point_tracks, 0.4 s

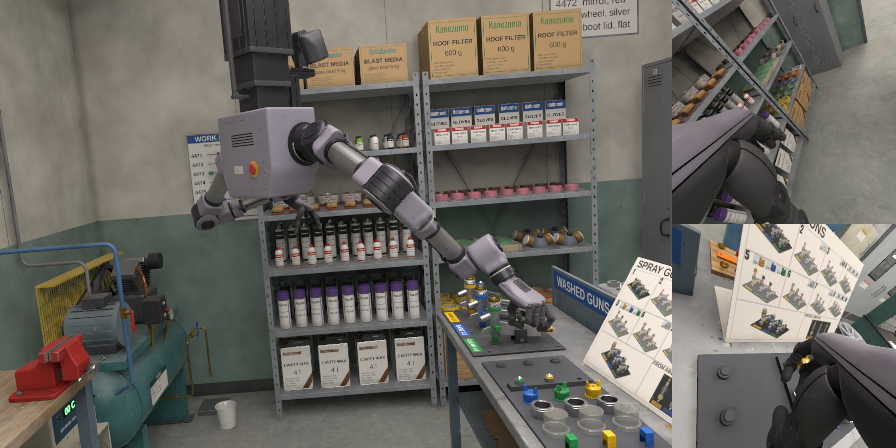R 481 266 1354, 6 99 15, 74 6 -66, 17, tips 16 25 108, 23 68 110, 5 44 74, -11 40 66, -27 38 60. L -119 19 2258, 8 99 13, -76 14 -64, 96, tips 15 12 123, 26 -105 124, 5 -106 125, -16 -106 122, -40 -102 103. Base. Camera 583, -8 -99 -13
0: (528.5, 283.4, 1.336)
1: (521.5, 328.9, 1.366)
2: (536.0, 331.7, 1.341)
3: (0.016, 0.025, 0.108)
4: (0.023, 0.068, 0.110)
5: (0.005, 0.044, 0.074)
6: (-0.011, 0.040, 0.066)
7: (-0.027, 0.038, 0.060)
10: (303.9, 198.8, 2.243)
11: (295.1, 229.7, 2.221)
12: (317.2, 225.6, 2.295)
13: (0.015, 0.012, 0.123)
14: (0.026, -0.105, 0.124)
15: (0.005, -0.106, 0.125)
16: (-0.016, -0.106, 0.122)
17: (-0.040, -0.102, 0.103)
base: (0.000, 0.000, 0.000)

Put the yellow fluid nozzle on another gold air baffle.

0: (545.2, 306.5, 1.252)
1: (537.5, 354.6, 1.282)
2: (553.2, 358.0, 1.258)
3: (0.015, 0.024, 0.108)
4: (0.023, 0.069, 0.110)
6: (-0.011, 0.040, 0.067)
10: (303.9, 198.8, 2.243)
11: (295.1, 229.7, 2.221)
12: (317.2, 225.5, 2.295)
